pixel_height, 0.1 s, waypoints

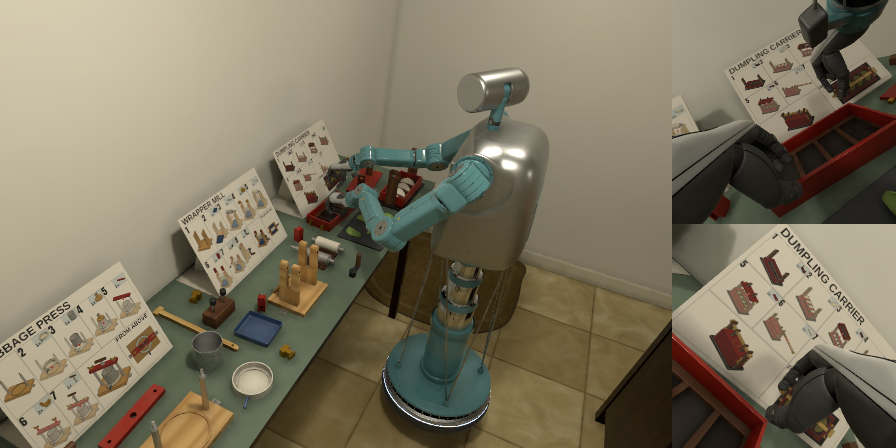R 67 1090 1909, -15 98 13, -84 -19 50, 14, tips 15 27 124, 15 68 126, 6 44 74. L 79 1107 1705, -6 95 30, 86 20 -47, 26, tips 15 -26 124, 21 -68 125, 4 -67 125. Base. Camera 1175, 4 56 83, 100 -7 0

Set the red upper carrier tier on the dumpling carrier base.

R331188072499500503501t500500500i499500499m500500500 L336211069500500500499t500500500i500500500m500501500 B500500500
